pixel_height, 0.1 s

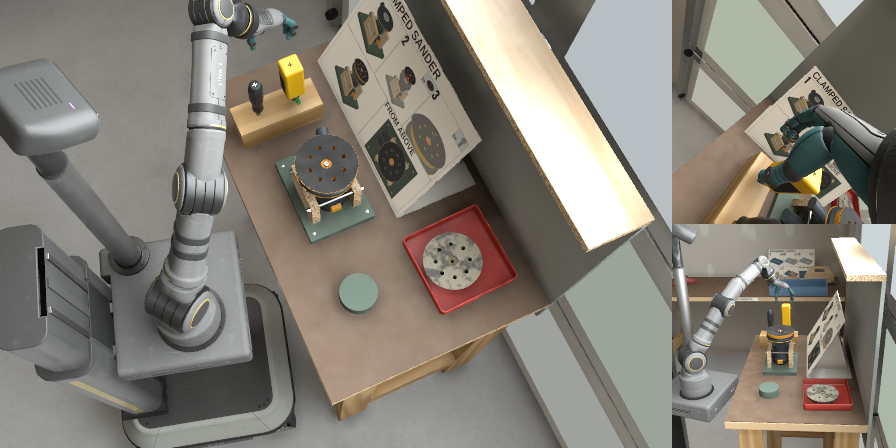R -115 1359 856, -1 100 2, 90 0 44, 60, tips 12 3 105, 18 76 106, 3 76 106. Base. Camera 1586, 1 95 32, 100 -1 0

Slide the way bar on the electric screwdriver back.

R275034251521500509506t500496500i500502500m500503500 B500500500
